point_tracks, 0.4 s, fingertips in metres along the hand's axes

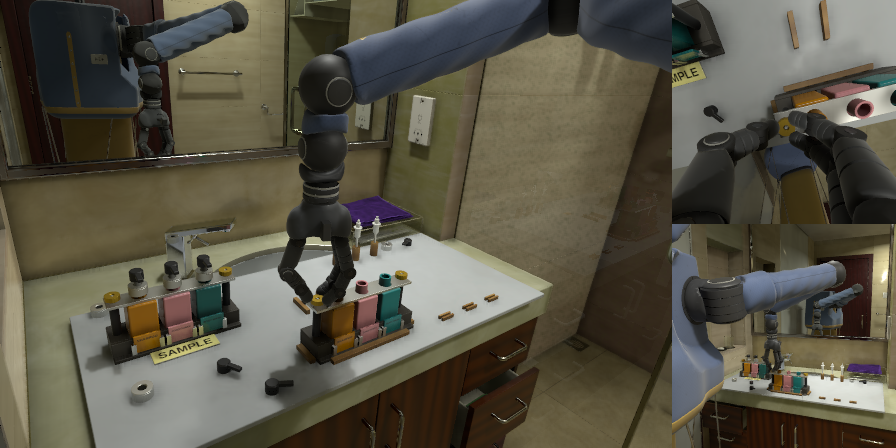R -36 123 786, -6 93 37, 96 -5 28, 11, tips 0 -18 176, 15 15 177, -15 18 178. Base. Camera 1348, 6 -93 -37
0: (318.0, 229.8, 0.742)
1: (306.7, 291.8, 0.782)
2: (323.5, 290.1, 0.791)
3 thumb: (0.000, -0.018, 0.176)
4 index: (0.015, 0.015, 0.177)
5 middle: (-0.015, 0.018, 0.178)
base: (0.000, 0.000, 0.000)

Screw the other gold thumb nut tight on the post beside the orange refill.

0: (318.1, 229.9, 0.744)
1: (308.5, 289.1, 0.793)
2: (321.9, 293.0, 0.783)
3 thumb: (0.000, -0.016, 0.175)
4 index: (0.015, 0.014, 0.178)
5 middle: (-0.015, 0.013, 0.176)
